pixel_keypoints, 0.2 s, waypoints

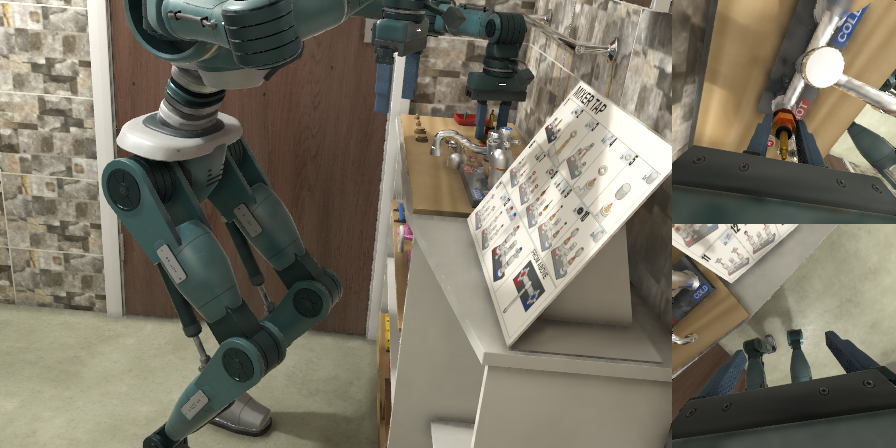R 95 -199 1104, -7 92 38, -41 32 -85, 110. L 312 -183 1426, -7 92 38, -99 0 -16, 31. Base. Camera 1204, 7 -92 -38

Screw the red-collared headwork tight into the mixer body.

R567194500 L660277501642362508660366494
